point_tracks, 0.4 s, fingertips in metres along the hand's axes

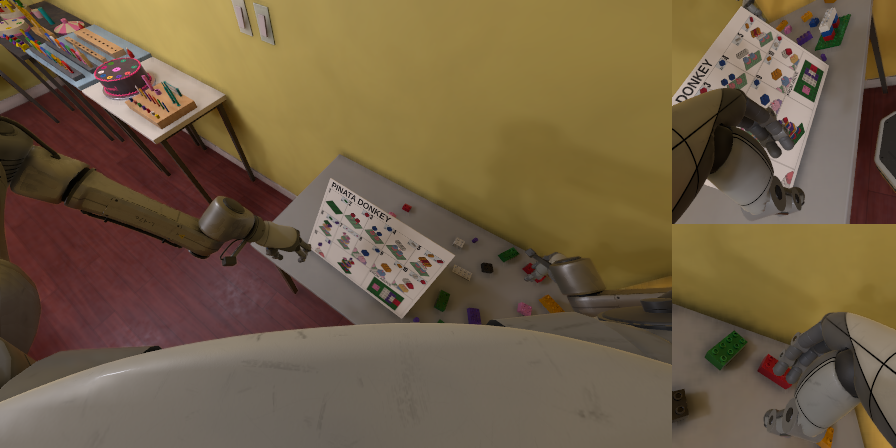R 632 156 772, -1 50 87, 83 -48 28, 38, tips 14 23 134, 26 77 135, 7 78 135, -11 44 71. L -133 95 699, 0 50 87, -100 6 -3, 42, tips 14 -22 134, 26 -80 135, 7 -80 135, -11 -43 71. Base. Camera 852, 0 -50 -87
0: (563.8, 257.9, 0.667)
1: (527.2, 276.8, 0.763)
2: (538.1, 267.1, 0.780)
3 thumb: (0.014, 0.023, 0.134)
4 index: (0.026, 0.077, 0.135)
5 middle: (0.007, 0.078, 0.135)
6 ring: (-0.011, 0.044, 0.071)
10: (281.0, 237.4, 0.595)
11: (278.4, 256.5, 0.698)
12: (299.8, 255.1, 0.700)
13 thumb: (0.014, -0.022, 0.134)
14 index: (0.026, -0.080, 0.135)
15 middle: (0.007, -0.080, 0.135)
16 ring: (-0.011, -0.043, 0.071)
base: (0.000, 0.000, 0.000)

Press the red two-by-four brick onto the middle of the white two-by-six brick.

0: (579.0, 256.7, 0.698)
1: (542.0, 274.9, 0.795)
2: (552.4, 265.5, 0.811)
3 thumb: (0.015, 0.023, 0.134)
4 index: (0.026, 0.078, 0.135)
5 middle: (0.007, 0.079, 0.136)
6 ring: (-0.011, 0.044, 0.072)
10: (281.0, 237.5, 0.595)
11: (278.3, 256.5, 0.698)
12: (299.9, 255.1, 0.700)
13 thumb: (0.014, -0.021, 0.134)
